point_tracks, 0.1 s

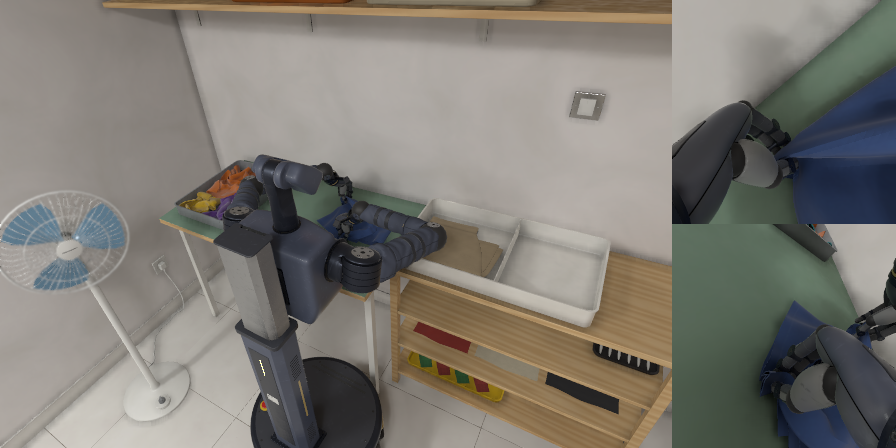R 33 51 1760, 5 76 65, -56 -51 65, 0, tips 15 38 124, 22 53 125, 4 52 124, -12 47 121, -28 49 110. L 49 -111 1937, 12 81 58, -60 52 -61, 4, tips 17 -37 124, 21 -57 126, 4 -55 126, -13 -50 122, -27 -51 109. Base. Camera 1880, -9 -79 -60
0: (341.8, 212.7, 1.682)
1: (344.2, 236.5, 1.753)
2: (341.5, 234.0, 1.766)
3: (0.015, 0.038, 0.124)
4: (0.022, 0.053, 0.125)
5: (0.004, 0.052, 0.124)
6: (-0.012, 0.047, 0.121)
7: (-0.028, 0.049, 0.110)
10: (342.9, 175.6, 1.868)
11: (344.2, 199.9, 1.930)
12: (347.3, 197.3, 1.944)
13: (0.017, -0.037, 0.124)
14: (0.021, -0.057, 0.126)
15: (0.004, -0.055, 0.126)
16: (-0.013, -0.050, 0.122)
17: (-0.027, -0.051, 0.109)
base: (0.000, 0.000, 0.000)

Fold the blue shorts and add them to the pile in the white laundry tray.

0: (342.4, 210.8, 1.678)
1: (345.0, 234.9, 1.748)
2: (342.2, 232.3, 1.761)
3: (0.016, 0.049, 0.120)
4: (0.020, 0.046, 0.123)
5: (0.004, 0.050, 0.123)
10: (342.9, 175.7, 1.868)
11: (344.5, 199.7, 1.932)
12: (347.1, 197.5, 1.944)
13: (0.017, -0.052, 0.119)
14: (0.021, -0.046, 0.122)
15: (0.004, -0.051, 0.123)
16: (-0.013, -0.049, 0.122)
